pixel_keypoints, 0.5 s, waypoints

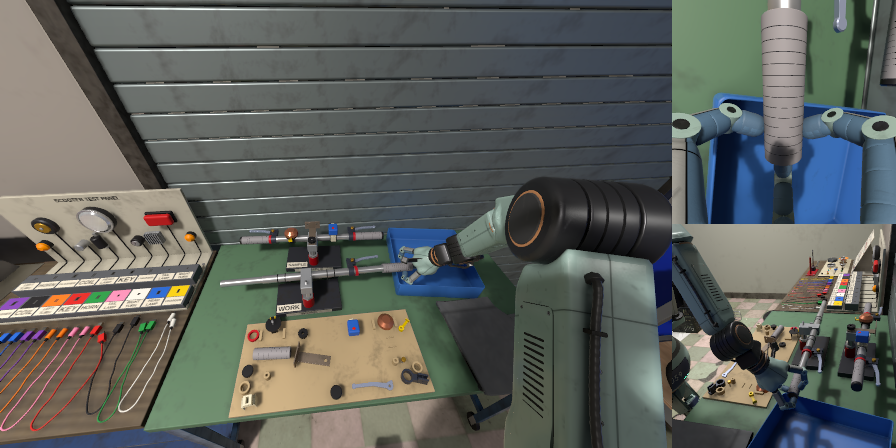R 250 156 809, -36 36 86, 39 -78 49, 32, tips 0 -26 131, 18 13 132, -21 11 133. Base. Camera 740, 0 -77 -64

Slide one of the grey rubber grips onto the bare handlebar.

R590570488563568510566553486t500504499i490491492m515493491 B500500500
